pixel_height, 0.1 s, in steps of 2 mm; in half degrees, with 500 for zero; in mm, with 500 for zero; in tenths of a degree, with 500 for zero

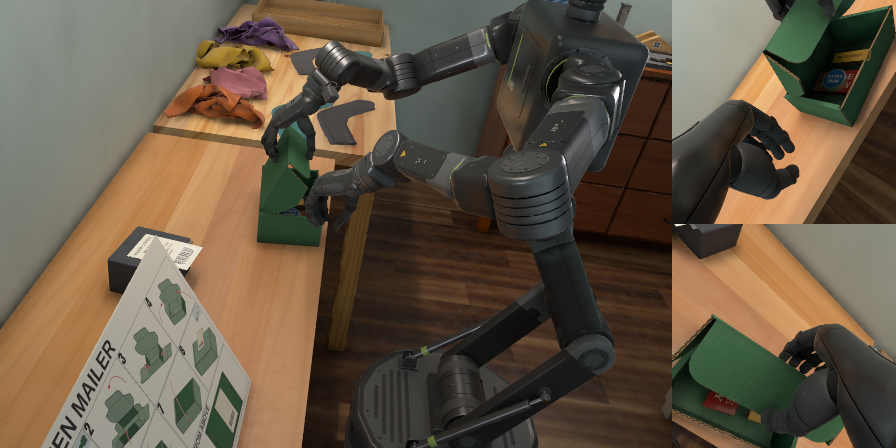R -13 620 1245, 16 99 1, -99 16 -5, 59, tips 15 10 124, 21 84 126, 4 84 125, -12 84 122, -28 85 109. L 77 643 1035, -6 100 4, 85 7 -53, 13, tips 15 -33 124, 21 -61 125, 4 -61 125, -12 -61 122, -27 -64 109. Base. Camera 1580, 7 53 84, 99 -13 0

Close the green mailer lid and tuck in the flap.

R297160474499500520496t500503500i500498500m499500500r500498500l499500501 L329219468500500500499t501500500i499500500r500500500l500500500 B500500500
